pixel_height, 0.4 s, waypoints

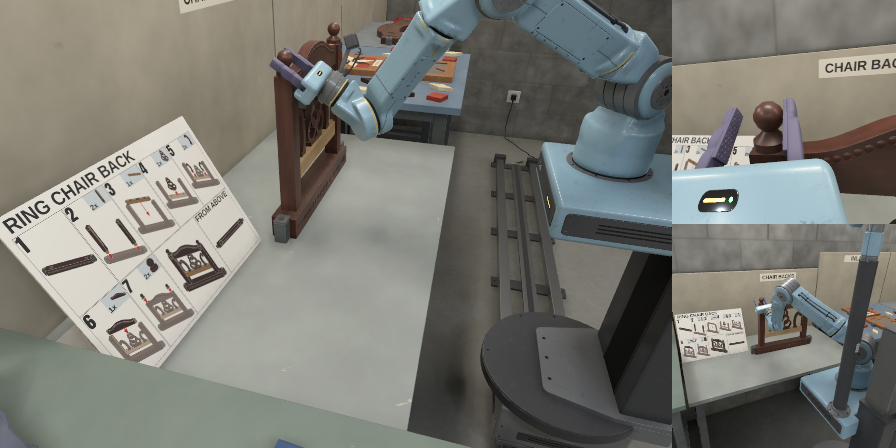R -89 199 923, -82 -55 16, 27 -12 95, 50. Base. Camera 573, 1 53 85, 100 -1 0

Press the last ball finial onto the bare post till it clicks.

R309065357500499495500
